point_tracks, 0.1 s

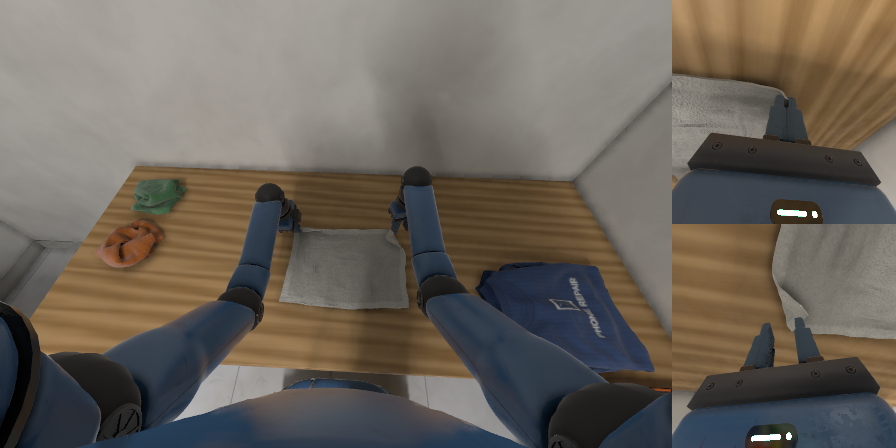R 215 11 907, 1 57 82, -96 23 -15, 31. L -141 14 952, 19 41 89, 3 -91 41, 4. Base. Head 3 54. Camera 1630, 0 -58 -81
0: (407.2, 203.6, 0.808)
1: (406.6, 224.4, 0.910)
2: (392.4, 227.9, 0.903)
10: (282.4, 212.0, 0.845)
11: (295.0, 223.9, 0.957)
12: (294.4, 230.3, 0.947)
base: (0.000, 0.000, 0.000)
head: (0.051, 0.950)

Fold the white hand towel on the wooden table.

0: (404.7, 203.5, 0.811)
1: (405.2, 225.4, 0.911)
2: (390.3, 227.0, 0.908)
10: (282.4, 211.9, 0.845)
11: (295.0, 224.2, 0.957)
12: (294.4, 230.1, 0.948)
head: (0.050, 0.950)
